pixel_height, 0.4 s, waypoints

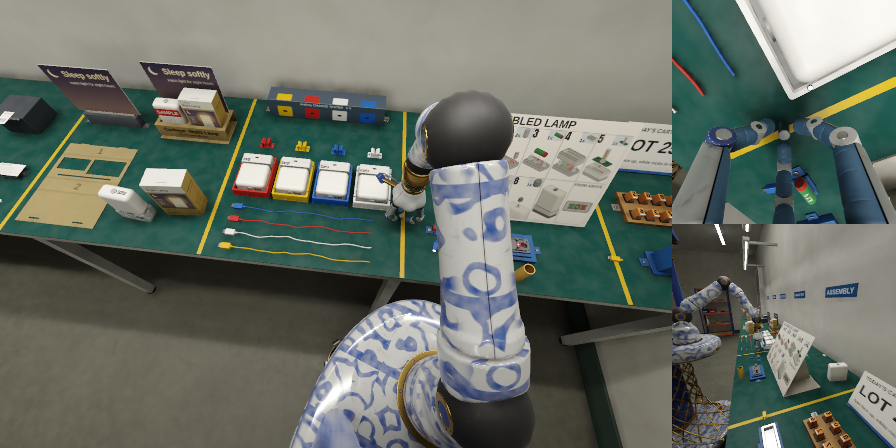R 195 762 438, 0 100 -1, 91 0 42, 25, tips 0 -20 147, 18 11 147, -18 10 147. Base. Camera 788, 0 88 47, 100 0 0

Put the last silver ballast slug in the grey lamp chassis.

R401215026500500500489t500505500i495497500m505497500 B500500500
